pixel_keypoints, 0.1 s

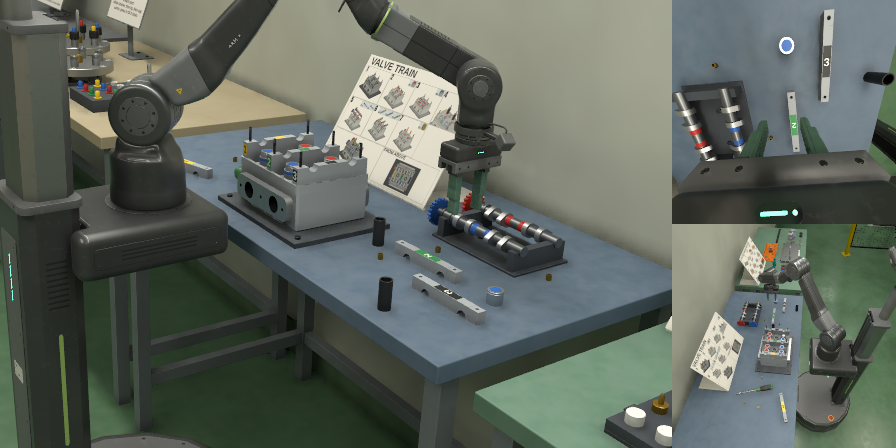R 235 -35 1645, -6 93 37, -82 17 -55, 46. Base. Camera 695, 5 -93 -36

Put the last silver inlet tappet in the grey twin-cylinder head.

R650401479656492479630501479 B500500500
